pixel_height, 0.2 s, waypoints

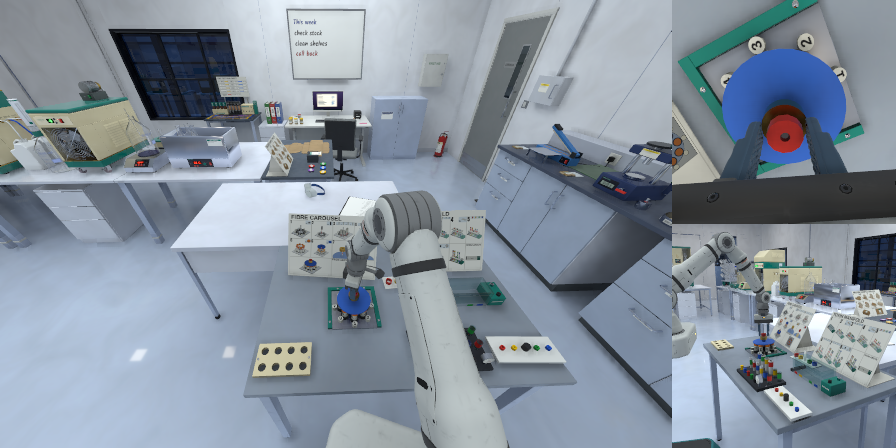R 72 739 543, 0 100 0, -32 0 -95, 39. Base. Camera 857, 0 60 80, 100 0 0

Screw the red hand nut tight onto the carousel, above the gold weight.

R353290118500443500500 B500500500
